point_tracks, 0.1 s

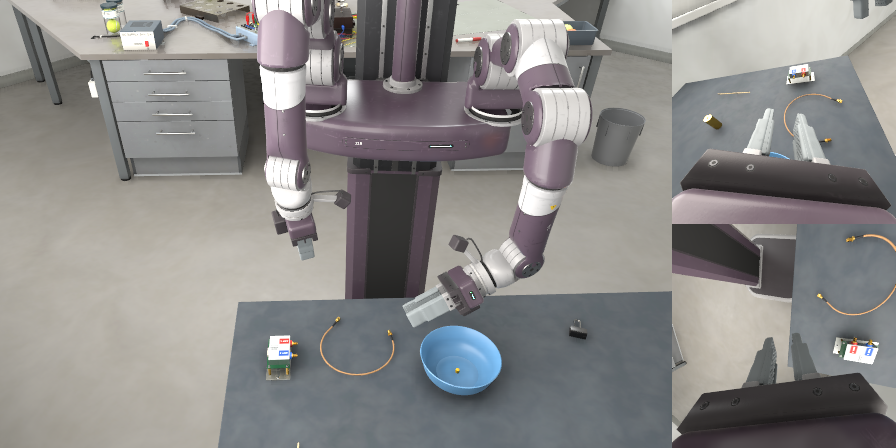R -62 46 1120, 8 61 78, 27 74 -61, 24. L 143 166 1041, -88 48 7, -5 -23 97, 30. Base. Camera 873, 1 -81 -59
0: (295.4, 207.8, 1.026)
1: (301.3, 237.6, 1.134)
2: (306.4, 254.7, 1.107)
10: (470.0, 282.1, 1.033)
11: (409.9, 307.7, 1.065)
12: (414.8, 317.9, 1.016)
base: (0.000, 0.000, 0.000)

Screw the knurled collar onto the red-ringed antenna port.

0: (305.5, 212.1, 1.035)
1: (306.1, 247.3, 1.135)
2: (313.4, 262.8, 1.106)
10: (469.9, 282.0, 1.033)
11: (409.7, 307.6, 1.065)
12: (414.7, 317.9, 1.016)
